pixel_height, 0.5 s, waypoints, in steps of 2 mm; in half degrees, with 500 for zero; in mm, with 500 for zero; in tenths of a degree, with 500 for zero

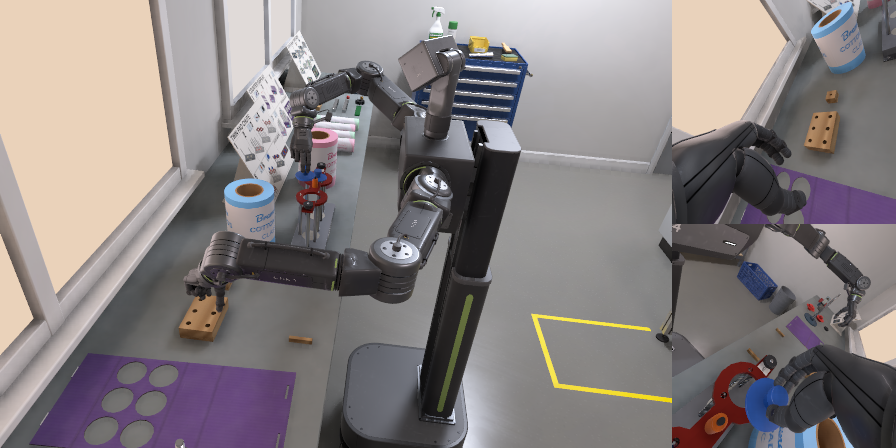R -57 669 1339, -1 100 1, 0 1 -100, 20, tips 13 24 104, 20 56 105, 6 56 105, -9 36 47, -18 35 43. L -220 695 758, 0 100 0, 69 0 -73, 39, tips 12 -13 105, 20 -65 105, 6 -65 105, -9 -34 55, -18 -33 49. Base. Camera 1735, 3 55 84, 100 -5 0

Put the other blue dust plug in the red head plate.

R312174527499494499486t502507498i499497499m499496499r500500500l501499501 L211299520500500500501t500500500i500500500m500501500r500500500l500500500 B500500501
